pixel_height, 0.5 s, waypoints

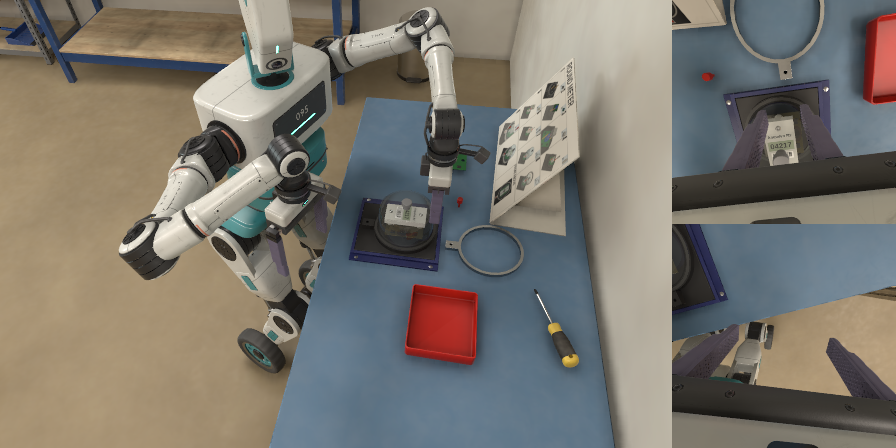R -112 861 703, 0 100 0, -56 1 -83, 128. L 199 937 871, 1 100 0, -19 0 -98, 48. Base. Camera 1057, -4 75 67, 100 5 0

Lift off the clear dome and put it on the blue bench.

R302247195 L407195143500501501500
